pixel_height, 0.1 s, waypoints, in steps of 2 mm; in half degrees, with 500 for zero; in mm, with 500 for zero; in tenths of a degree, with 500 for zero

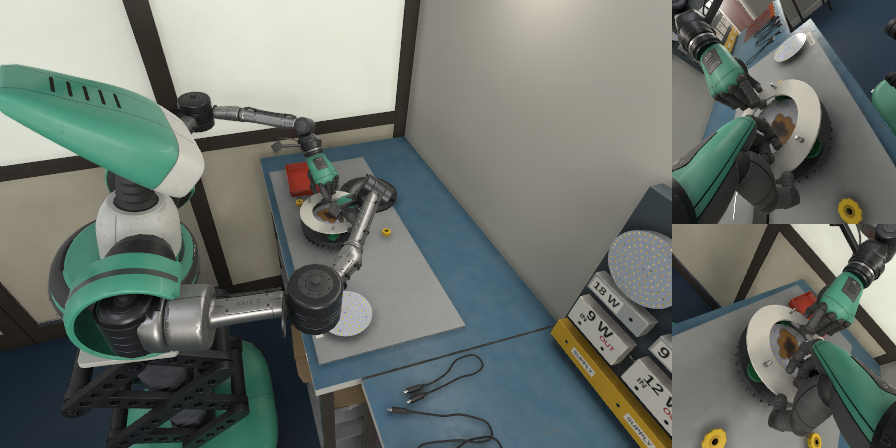R 20 736 802, 0 100 1, -50 -1 86, 18, tips 17 25 107, 17 72 108, 6 44 75, -10 40 66, -21 39 60. L -59 739 937, 0 100 1, -50 -1 86, 18, tips 17 -24 106, 17 -70 108, 6 -44 74, -10 -40 66, -22 -39 60. Base. Camera 1605, -1 67 74, 100 1 0

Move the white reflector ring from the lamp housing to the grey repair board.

R346227435500499499498t500502500i500500500m500500499r500500500l500500499 L319198433500499500484t500493498i502509497m500500496r500500496l501499496 B500500500
